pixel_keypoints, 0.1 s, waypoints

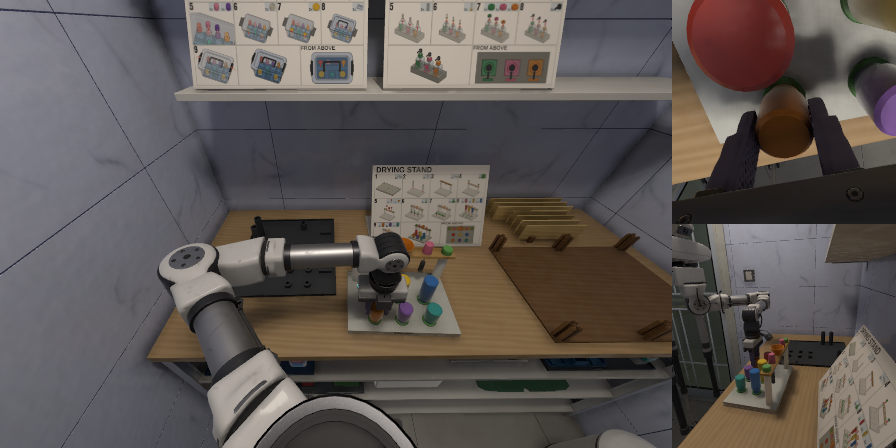R 108 227 611, 0 76 65, 100 2 -2, 37. Base. Camera 636, 0 -76 -65

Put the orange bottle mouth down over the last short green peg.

R546585500526624500553626499 B500500500
